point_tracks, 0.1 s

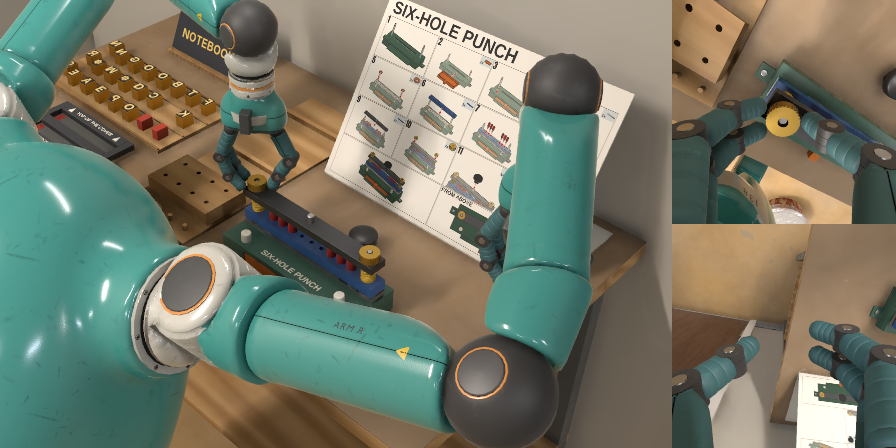R 211 56 1029, -1 77 64, -86 -32 39, 40, tips 0 -29 146, 12 28 146, -12 28 146. L -111 -65 1327, -1 77 64, 97 15 -17, 28, tips 0 23 145, 12 -22 147, -12 -22 147. Base. Camera 909, 1 -77 -64
0: (543.4, 187.4, 0.953)
1: (553.3, 283.9, 1.018)
2: (501.8, 265.0, 1.041)
3: (0.000, -0.029, 0.146)
4: (0.012, 0.028, 0.146)
5: (-0.012, 0.028, 0.146)
10: (252.4, 104.9, 1.250)
11: (272.8, 179.4, 1.323)
12: (240.2, 174.6, 1.331)
13: (0.000, 0.023, 0.145)
14: (0.012, -0.022, 0.147)
15: (-0.012, -0.022, 0.147)
base: (0.000, 0.000, 0.000)

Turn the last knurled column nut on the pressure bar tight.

0: (543.6, 187.2, 0.952)
1: (553.7, 283.7, 1.017)
2: (501.9, 264.7, 1.040)
4: (0.012, 0.028, 0.147)
5: (-0.012, 0.028, 0.147)
10: (252.4, 104.4, 1.251)
11: (273.3, 173.9, 1.333)
12: (239.9, 179.0, 1.323)
14: (0.012, -0.022, 0.146)
15: (-0.012, -0.021, 0.147)
